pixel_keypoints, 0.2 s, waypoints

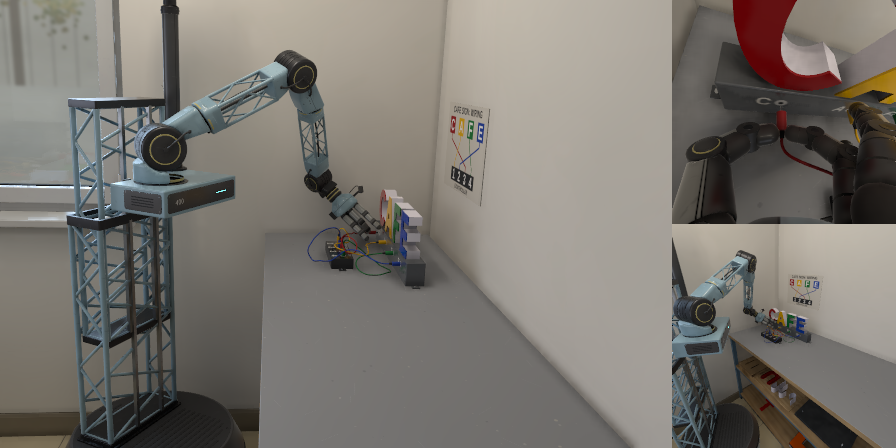R 123 29 2353, 69 72 -2, 2 -5 -100, 5, tips 0 -18 159, 30 93 177, 0 11 162, -30 93 177. Base. Camera 630, 4 -97 -24

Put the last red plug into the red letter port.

R511476500532510498533510503t500509495i500500500m500485492r500500500 B500500500
